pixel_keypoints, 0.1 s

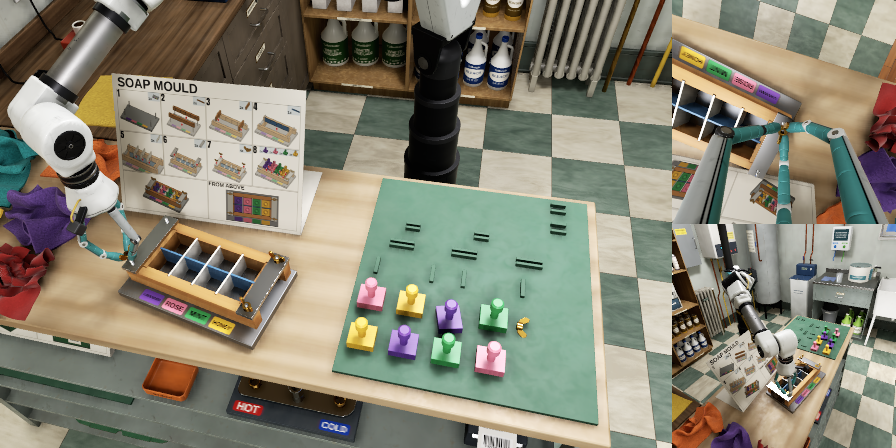R -399 55 1051, 6 64 76, -88 -33 35, 10, tips 0 -12 200, 9 5 200, -10 6 201. Base. Camera 914, -6 -64 -76

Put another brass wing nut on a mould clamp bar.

R267484504295548505287542502t500512496i490492495m511490495 B500500500
